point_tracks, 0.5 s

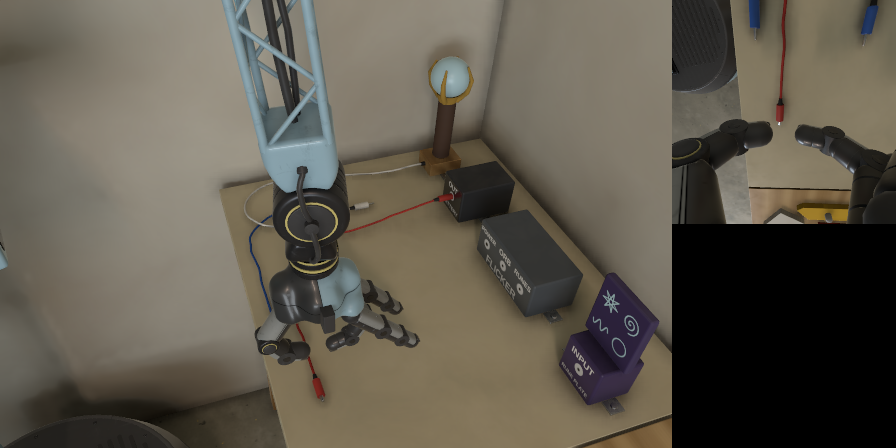R -25 175 819, 1 74 68, 96 -20 21, 22, tips 0 -24 158, 30 125 157, 0 21 160, -30 125 157. Base. Camera 757, -1 -74 -67
0: (314.4, 292.3, 0.738)
1: (302.7, 352.8, 0.815)
2: (331.7, 345.2, 0.824)
3: (0.000, -0.024, 0.158)
4: (0.030, 0.125, 0.157)
5: (0.000, 0.021, 0.160)
6: (-0.030, 0.125, 0.157)
base: (0.000, 0.000, 0.000)

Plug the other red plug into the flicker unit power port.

0: (312.3, 297.5, 0.739)
1: (300.7, 357.6, 0.816)
2: (330.2, 350.0, 0.825)
4: (0.030, 0.124, 0.157)
5: (0.000, 0.022, 0.160)
